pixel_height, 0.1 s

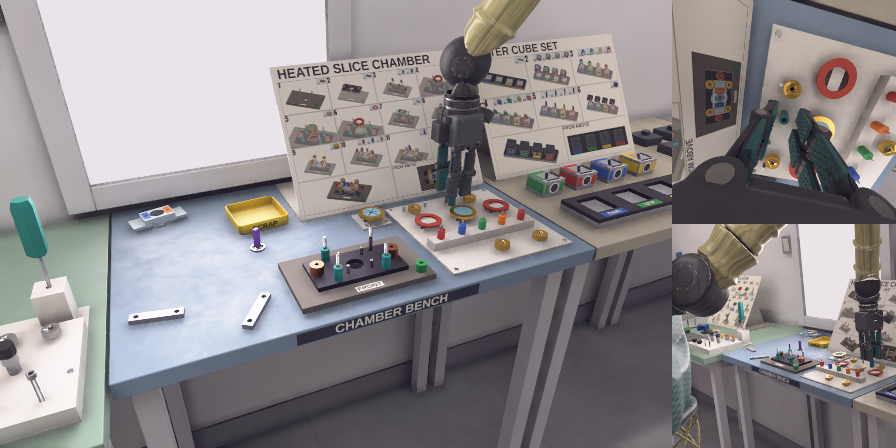R 221 395 871, 0 100 0, 31 0 -95, 26. Base. Camera 440, -1 48 88, 100 2 0

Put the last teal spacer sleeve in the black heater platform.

R452188035501500501500 B500500500
